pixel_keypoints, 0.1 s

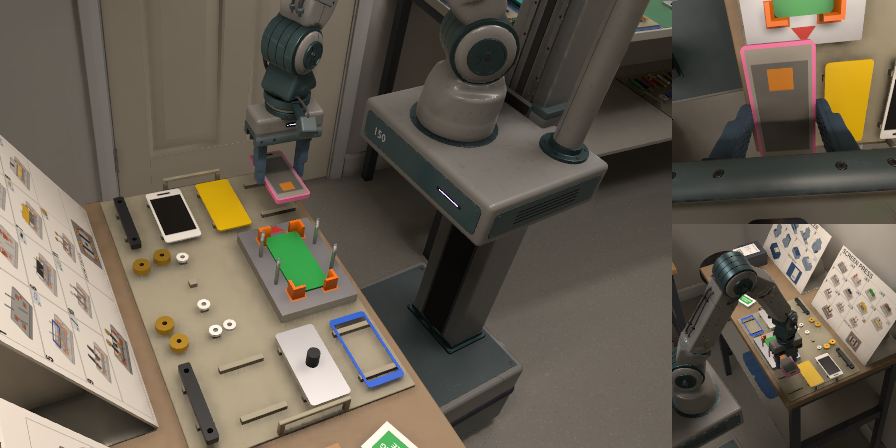R -92 -85 1066, -14 74 66, -88 21 -42, 58. Base. Camera 746, 14 -74 -66

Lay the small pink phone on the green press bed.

R458353449472443453430457454 B500500500
